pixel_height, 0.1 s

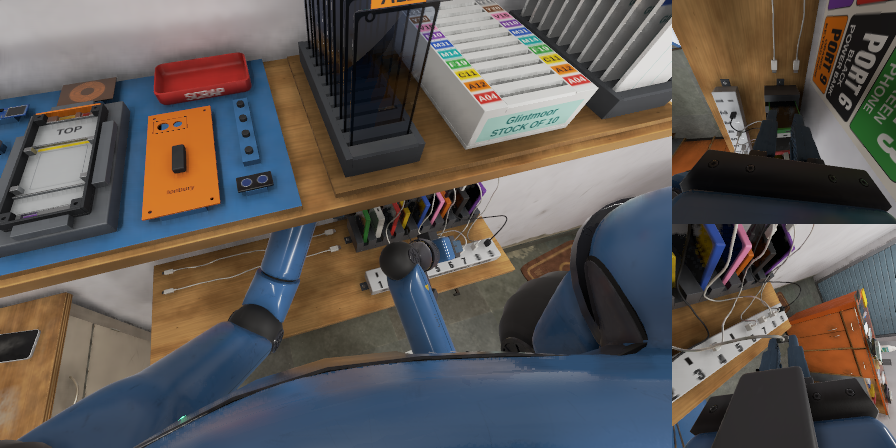R 284 646 321, 73 55 40, 63 -77 -10, 15. L 2 611 412, 18 96 20, -14 -17 98, 22. Base. Camera 839, 0 86 52, 100 0 0

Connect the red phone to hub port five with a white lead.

R451245193512520513485 L312218224516507521500 B500500500
